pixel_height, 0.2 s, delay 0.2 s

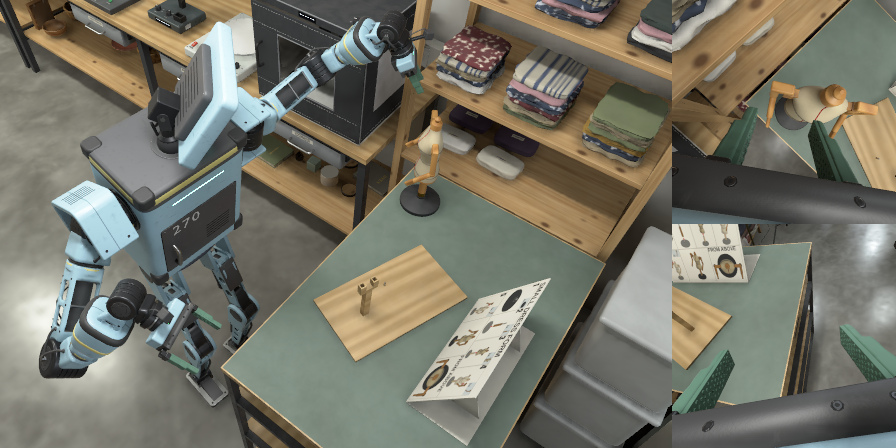R -266 1230 614, 77 58 -25, -31 0 -95, 110. L 290 1084 1432, 50 86 -5, -8 -1 -100, 54. Base. Camera 1534, 3 78 63, 100 -3 0

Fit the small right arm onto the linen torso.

done
